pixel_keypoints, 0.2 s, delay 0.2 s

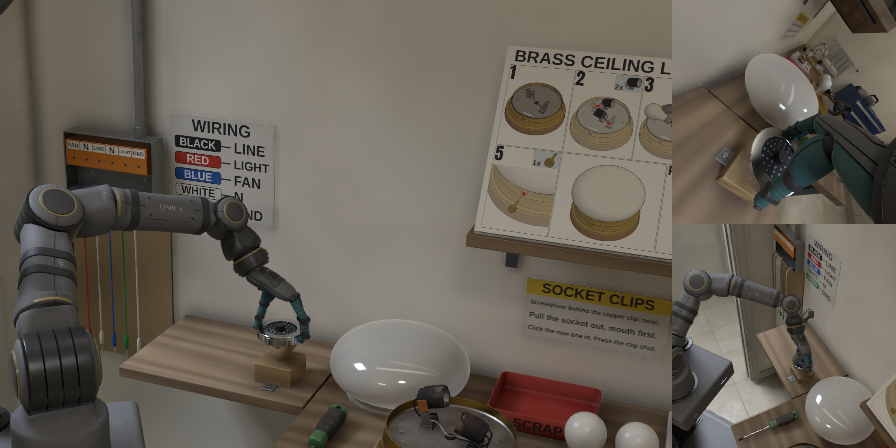R -96 183 1659, -4 95 32, 90 18 -41, 80, tips 9 -6 104, 19 87 105, 3 85 105. Base. Camera 800, 3 -95 -32

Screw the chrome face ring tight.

R446561500436643509453671491t507514502i498492502m500495500 B500500500
